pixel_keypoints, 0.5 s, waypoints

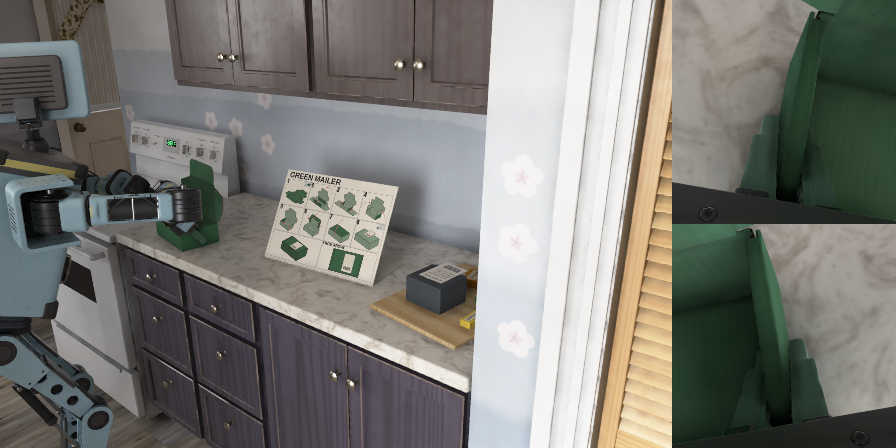R -469 54 2034, 50 61 62, 62 25 -74, 10. L -599 -3 2196, 51 60 62, 62 24 -75, 10. Base. Camera 765, -3 -94 -35

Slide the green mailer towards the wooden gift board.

R344493500365521502369525498 L320470502345501500339497504 B500500500
